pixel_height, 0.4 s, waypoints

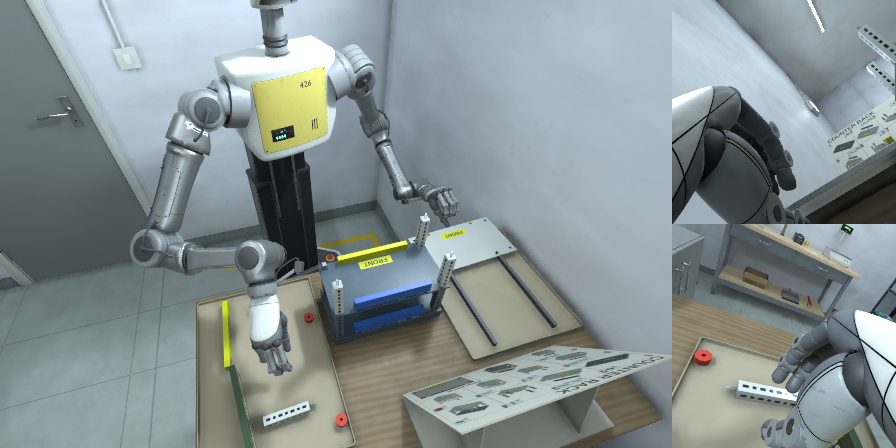R -130 757 341, 21 95 -22, -1 -22 -98, 35, tips 14 25 134, 25 76 135, 6 76 135, -11 43 72. L 365 826 848, 31 26 -91, -8 97 25, 15, tips 12 -8 134, 21 -39 116, 5 -41 113, -11 -41 115. Base. Camera 871, -2 71 71, 100 2 0

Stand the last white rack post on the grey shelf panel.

R284408044519466536500t500500500i501500500r499500499 L449216045500500500499t500499500i500500500m500500499r500500499 B500500500
